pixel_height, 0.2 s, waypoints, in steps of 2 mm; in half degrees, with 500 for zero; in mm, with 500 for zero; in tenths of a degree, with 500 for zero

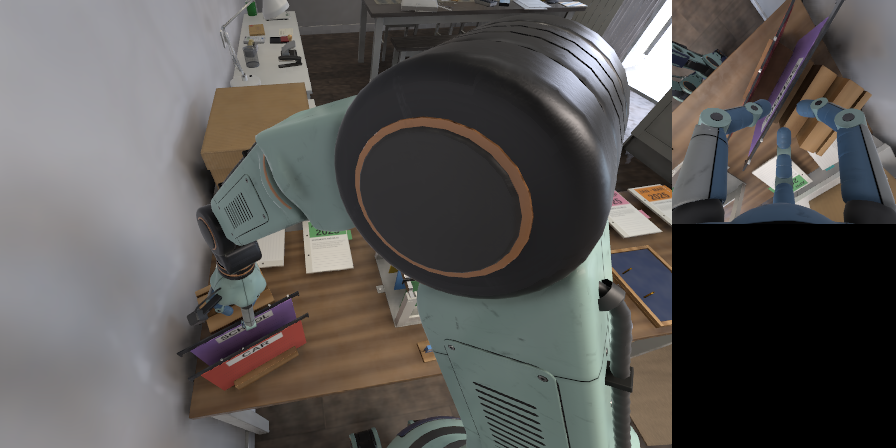R -191 560 236, -17 98 -10, -51 0 86, 33, tips 0 -25 147, 21 12 146, -21 12 146. Base. Camera 1538, 0 77 64, 100 0 0

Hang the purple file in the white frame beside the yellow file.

R238312487500500501501t500499500i500500500m500500500 B500500500
